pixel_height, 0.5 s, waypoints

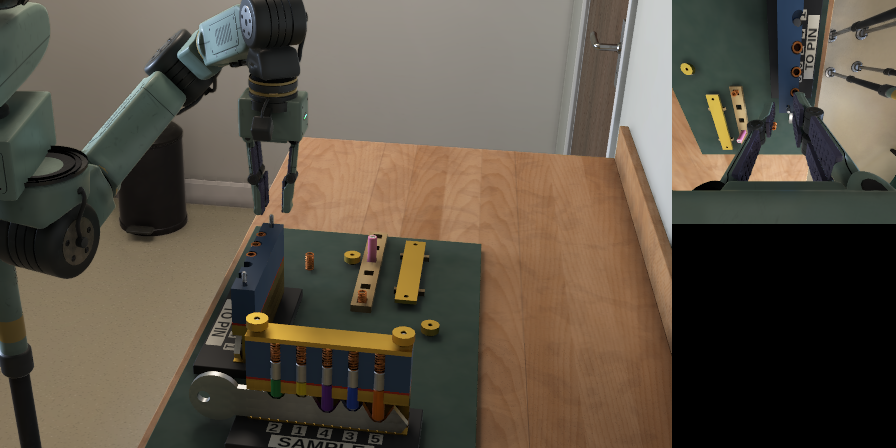R -76 556 1217, 0 100 -1, -99 0 15, 23. Base. Camera 744, 1 44 90, 100 -2 0

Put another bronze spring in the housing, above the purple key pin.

R304203133501500500500 B500500500
